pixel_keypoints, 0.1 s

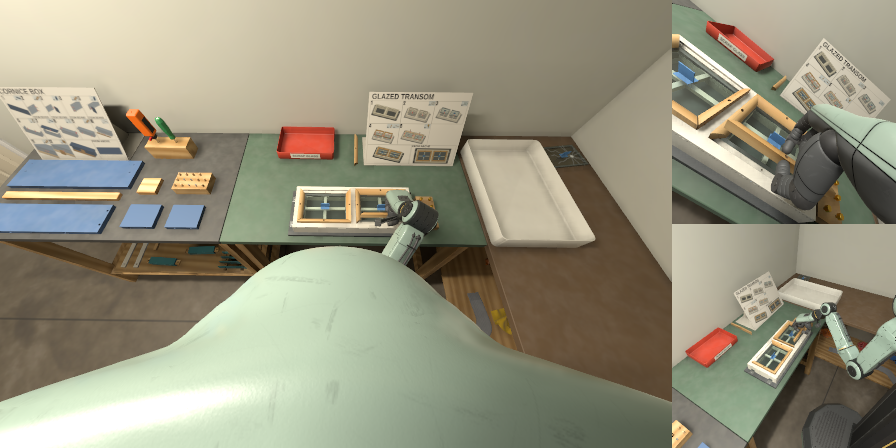R 196 -34 837, 0 42 91, 0 -91 42, 5, tips 22 38 128, 24 70 131, 8 53 77, -14 51 67. Base. Head 0 62. Camera 814, 0 -47 -88

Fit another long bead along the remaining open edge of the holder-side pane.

R556467506548494507548490502t500504499i501495498m500500500r500500500 B500500500
